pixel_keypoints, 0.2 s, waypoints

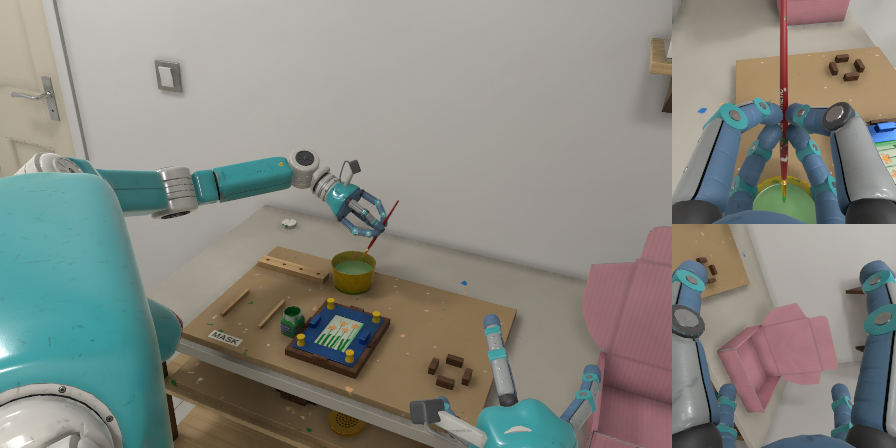R 174 162 563, 22 -26 94, 91 -29 -29, 126, tips 0 -73 123, 72 0 123, 0 72 123, -72 0 123. L 90 6 1214, 76 60 -26, -16 -21 -96, 8, tips 0 11 122, 11 0 122, 0 -11 122, -11 0 122. Base. Camera 771, 1 -88 -48

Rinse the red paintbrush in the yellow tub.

R688863500 L499453499541502503542504496t500498499i493501497m500506497r507501496
